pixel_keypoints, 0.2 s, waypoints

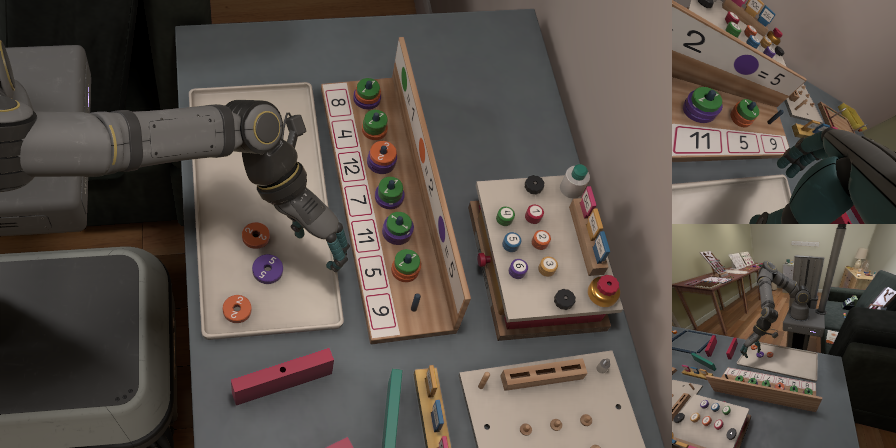R -25 29 1310, -5 51 86, 77 57 -29, 50, tips 13 8 105, 18 71 106, 3 71 105. Base. Camera 1226, 6 -51 -86

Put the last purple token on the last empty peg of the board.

R443480521423524519461568520t500500500i500500500m500500500 B500500500
